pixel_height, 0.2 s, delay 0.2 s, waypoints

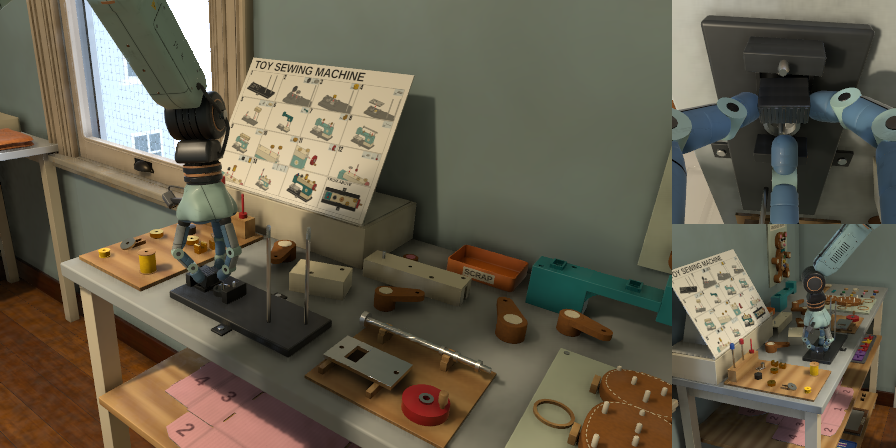R -183 397 767, 10 99 -14, 89 -3 45, 28, tips 0 -24 146, 22 12 146, -14 9 144. Base. Camera 435, 2 37 93, 100 -5 0

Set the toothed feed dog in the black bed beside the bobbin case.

R212271037497500488485t500506498i495492497m499500500
